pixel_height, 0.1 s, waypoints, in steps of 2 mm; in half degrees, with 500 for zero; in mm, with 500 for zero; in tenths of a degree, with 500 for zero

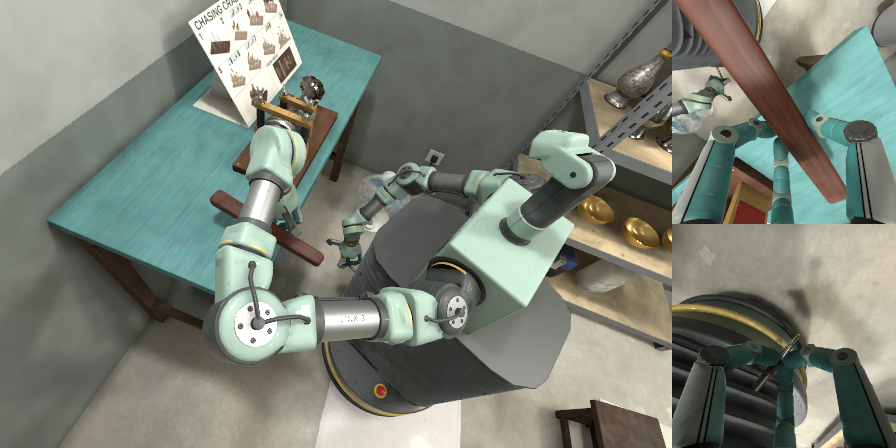R 285 1234 612, 14 98 -17, 72 2 69, 4, tips 0 -15 132, 6 5 132, -5 5 132. L -23 639 394, 0 100 0, -52 0 -85, 27, tips 0 33 147, 11 -11 142, -11 -11 143. Base. Camera 1522, 15 83 54, 98 -18 0

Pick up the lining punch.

R349253159500500500496t500510494i489493491m510492490 L274226442500500500485t500469485i504518496m498520495 B500500500
